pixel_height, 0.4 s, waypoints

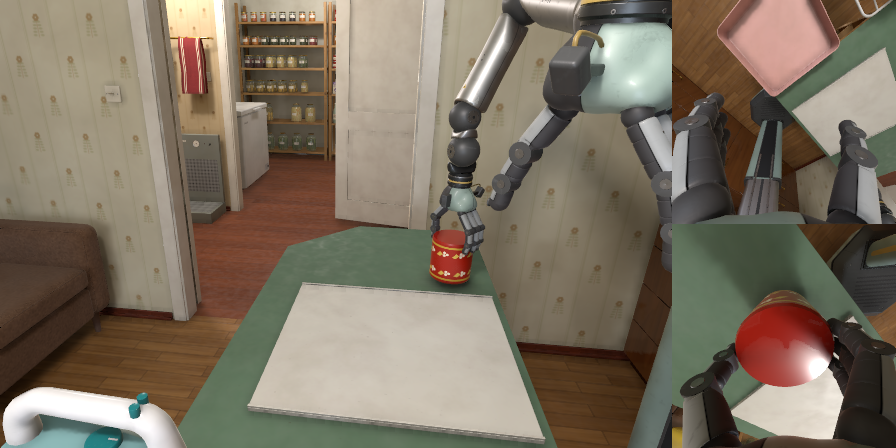R 307 444 1056, -1 100 1, 64 1 -77, 99, tips 0 -58 145, 23 54 147, 0 59 146, -23 54 147. L 206 123 346, 0 100 0, -63 0 78, 126, tips 0 76 145, 23 -74 147, 0 -74 147, -23 -74 147. Base. Camera 564, 0 36 93, 100 0 0

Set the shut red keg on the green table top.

R452240114500500500485t500526500i500488501m500483501r500488501 L581214441500500500500 B500500500
